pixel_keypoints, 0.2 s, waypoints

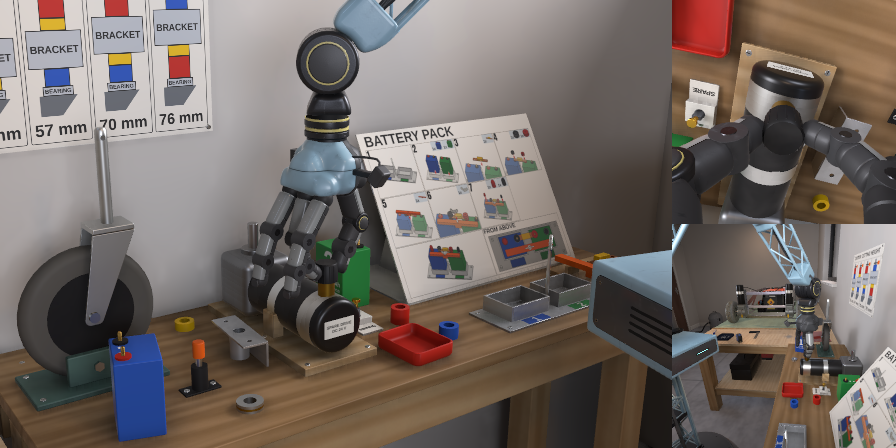R -14 53 1177, -1 96 28, -69 20 -70, 26, tips 0 -26 175, 30 94 176, 0 23 177, -30 95 176. Camera 1286, 1 -96 -28

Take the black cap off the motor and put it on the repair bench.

R491428499493549497485559501t500520492i500500500m500471487r500501500
